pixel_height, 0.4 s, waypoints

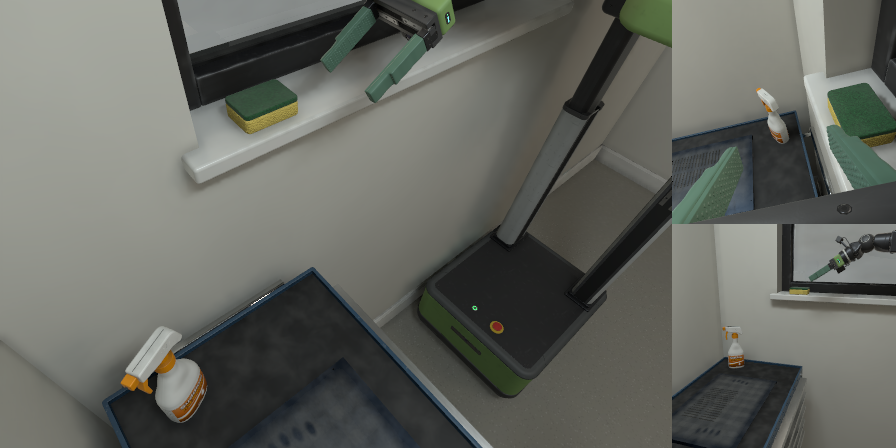R 37 309 533, -65 55 -53, -63 0 77, 84. Camera 779, 3 76 65, 100 -5 0

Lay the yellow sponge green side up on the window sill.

done
